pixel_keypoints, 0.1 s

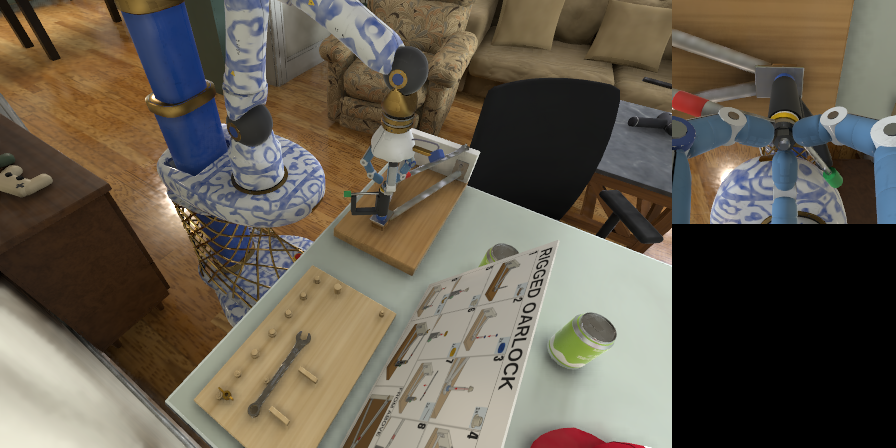R 112 -87 749, -2 67 74, -88 34 -32, 16, tips 0 -16 133, 14 7 133, -14 9 133. Base. Camera 1407, 2 -67 -74

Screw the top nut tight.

R557371500557436501541445498t500498500i502502499m498501500 B500500500
